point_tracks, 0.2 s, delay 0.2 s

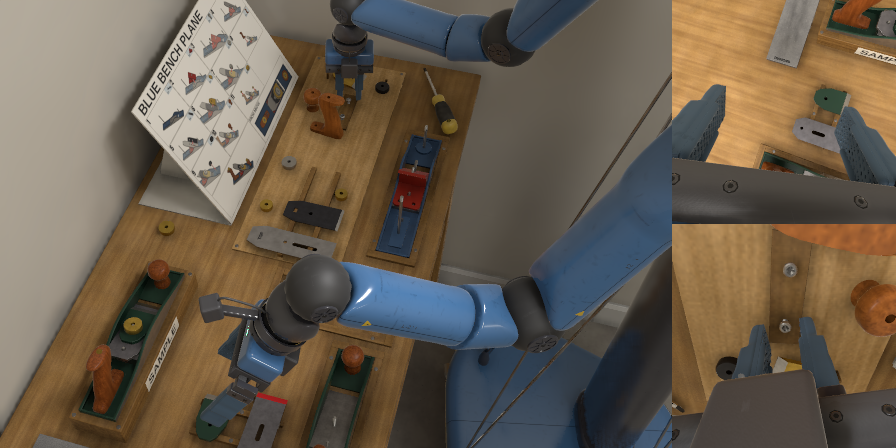R 28 -276 1747, 1 60 80, -100 -1 2, 28. L -145 203 1075, -56 59 59, 10 -65 75, 94. Base. Camera 1269, 0 -60 -80
0: (348.6, 46.1, 1.652)
1: (359.7, 90.7, 1.747)
2: (336.9, 90.5, 1.748)
10: (270.2, 333.6, 1.005)
11: (231.0, 347.3, 1.118)
12: (212.9, 418.0, 1.032)
base: (0.000, 0.000, 0.000)

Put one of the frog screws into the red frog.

0: (348.4, 51.8, 1.661)
1: (359.2, 95.8, 1.757)
2: (336.5, 95.5, 1.757)
10: (270.5, 333.7, 1.004)
11: (231.2, 347.4, 1.118)
12: (213.1, 418.1, 1.032)
